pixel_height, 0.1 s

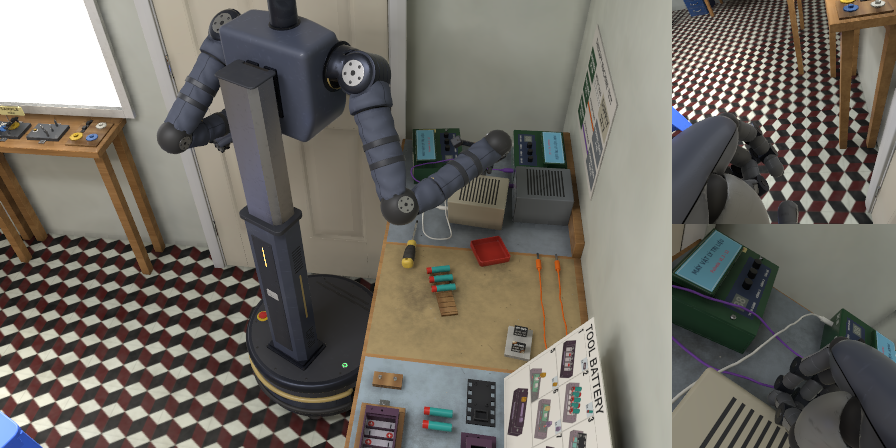R 334 1153 1405, -9 99 4, 22 -2 97, 0, tips 19 58 114, 24 63 126, 4 57 124, -12 70 121, -28 105 101. L -464 1228 1739, -8 91 41, 98 0 19, 11, tips 17 -28 106, 18 -66 108, 7 -44 74, -10 -40 66, -21 -39 60. Base. Camera 1311, -5 68 73, 100 7 0

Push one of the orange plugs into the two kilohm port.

R477180141498500502500t501512492i497476490m501490496r500496499 L226143084500500500501t500500500i500500500m500500500r500500500l500500500 B500500500
